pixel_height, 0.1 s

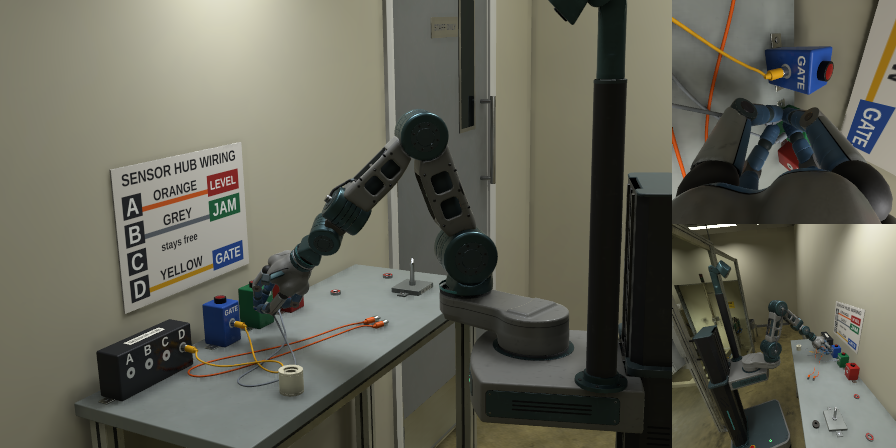R -188 592 1831, -58 69 43, 2 -51 86, 7, tips 0 -15 156, 7 0 160, 0 11 160, -22 0 156. Base. Camera 683, -1 22 97, 100 4 0

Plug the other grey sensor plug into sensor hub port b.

R255297112500499500493t500505498i483500491m500484491r508500497 B500500500
